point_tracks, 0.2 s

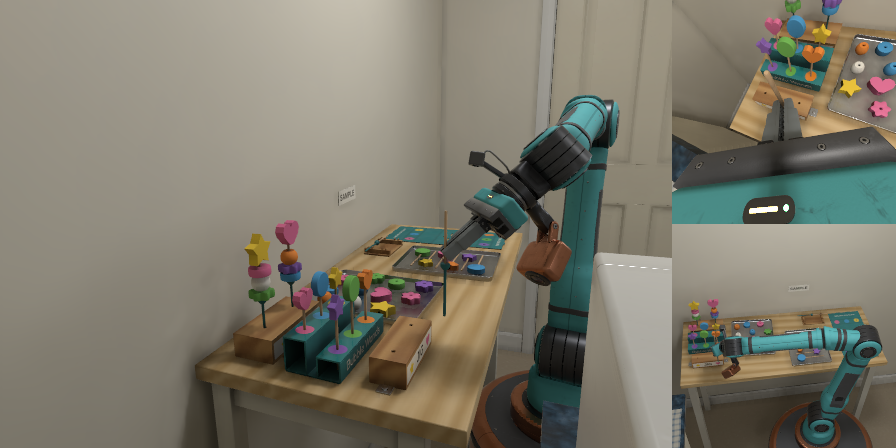R 188 44 771, -74 67 9, -9 -23 97, 3. Camera 413, -4 -97 -23
0: (504.5, 200.7, 0.761)
1: (451.0, 251.7, 0.760)
2: (446.4, 247.7, 0.783)

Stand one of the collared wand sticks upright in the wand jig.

0: (480.2, 204.0, 0.774)
1: (427.2, 253.6, 0.775)
2: (424.0, 250.2, 0.795)
